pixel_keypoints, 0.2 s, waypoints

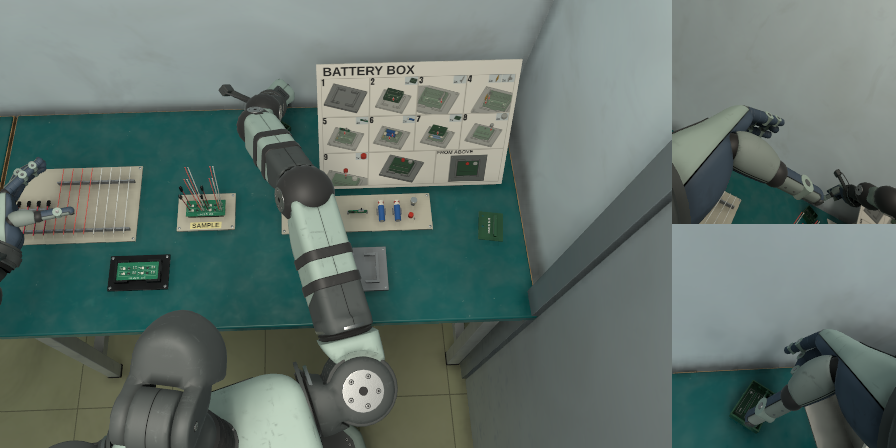R -150 -268 1362, -34 13 93, 59 -74 32, 57, tips 13 -9 104, 13 86 105, 5 36 62, -8 34 56. L -458 -59 997, 80 -51 33, 58 79 -20, 81, tips 13 10 103, 18 -89 104, 3 -89 105, -11 -90 102. Base. Camera 1279, 0 -40 -92

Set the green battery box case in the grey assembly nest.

R447308529422351526444314527t500500500i500500500m500500500r500500499 L148501499233481499203408499 B499500500
